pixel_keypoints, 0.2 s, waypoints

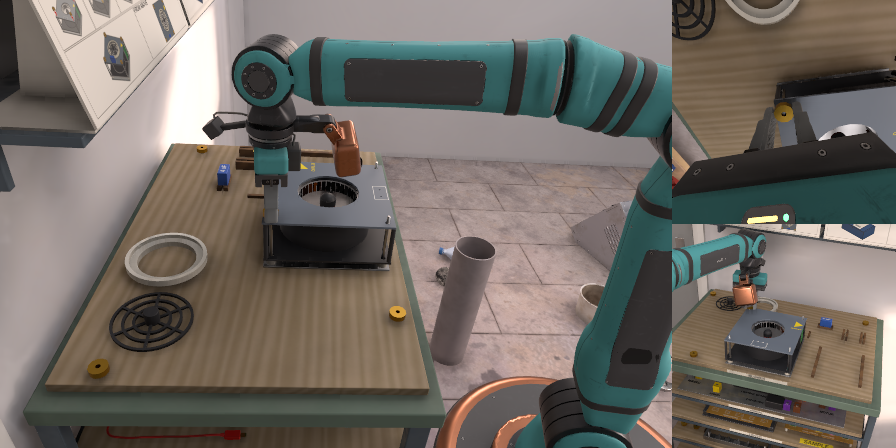R -105 -24 795, -7 83 56, -13 -56 81, 25. Camera 560, 7 -83 -56

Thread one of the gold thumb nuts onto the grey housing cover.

R433379504434495495434466511
